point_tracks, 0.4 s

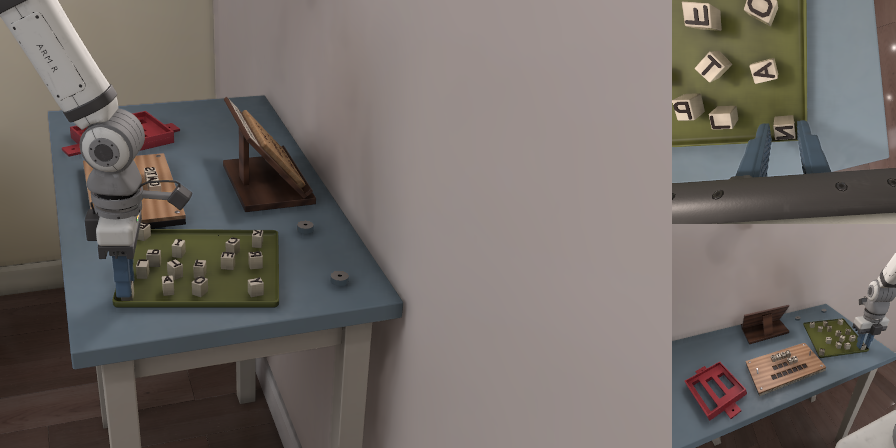R -305 84 1252, -5 87 50, 9 50 -86, 26. Base. Camera 1596, 5 -87 -49
0: (117.8, 208.3, 1.192)
1: (125.9, 272.3, 1.271)
2: (122.2, 289.8, 1.232)
base: (0.000, 0.000, 0.000)

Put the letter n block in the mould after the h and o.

0: (117.9, 210.5, 1.193)
1: (125.6, 276.9, 1.266)
2: (123.0, 289.1, 1.239)
